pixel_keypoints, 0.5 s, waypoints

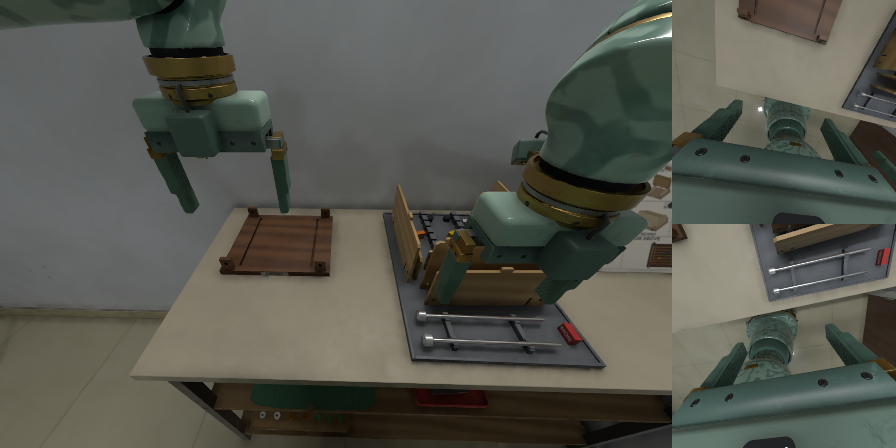R 186 77 269, 0 78 63, 100 0 0, 110. L -126 -28 296, 0 78 63, 100 0 0, 110. Base. Head 0 39. Camera 1260, 0 -78 -63

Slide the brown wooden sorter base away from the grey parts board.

R721469498603597499715598499 L366305497451464498349464498 B540492526
